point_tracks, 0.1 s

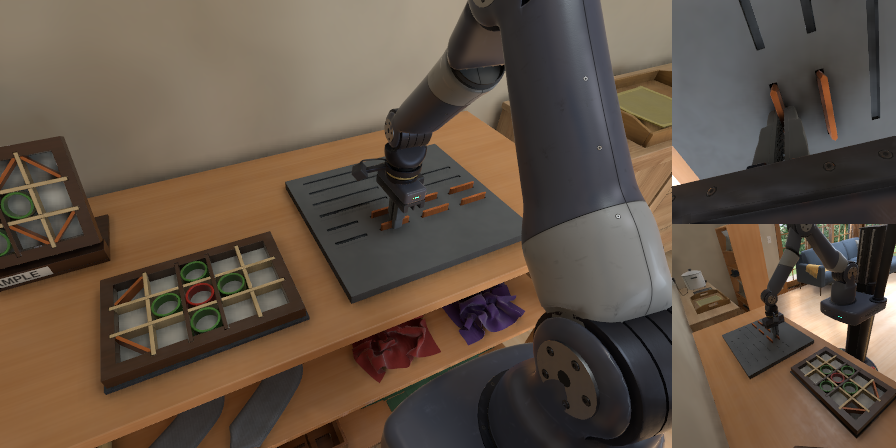R 127 -7 844, 0 73 69, -41 -63 66, 5. Base. Camera 605, 0 -73 -68
0: (400.7, 174.3, 0.761)
1: (397.2, 223.3, 0.835)
2: (391.3, 216.1, 0.852)
base: (0.000, 0.000, 0.000)

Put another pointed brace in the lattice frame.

0: (401.0, 168.3, 0.751)
1: (396.8, 217.8, 0.827)
2: (392.0, 212.0, 0.840)
